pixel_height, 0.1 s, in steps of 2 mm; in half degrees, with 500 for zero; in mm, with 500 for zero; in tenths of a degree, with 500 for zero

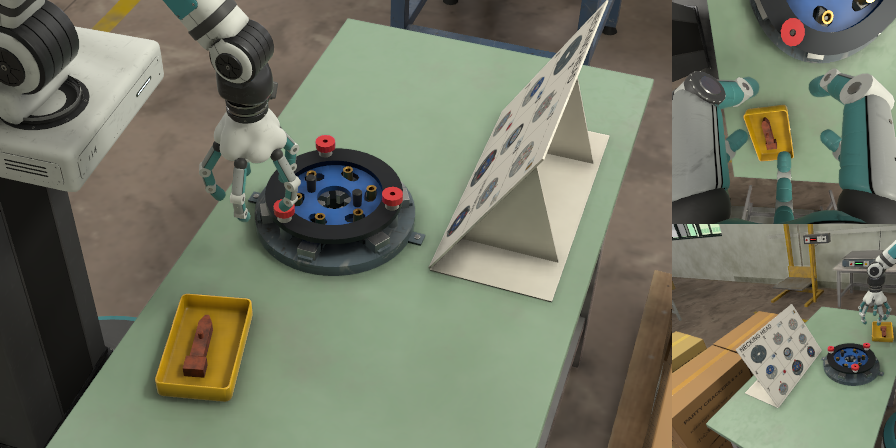R -145 1111 1274, 0 100 1, 35 1 -94, 90, tips 0 -53 146, 50 -16 146, 31 43 146, -31 43 147, -50 -16 147. Base. Camera 2108, -1 68 73, 100 2 0

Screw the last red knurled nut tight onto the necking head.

R244205498499500500501t500500500i500500500m500500500r500500500l499500500 B500500500
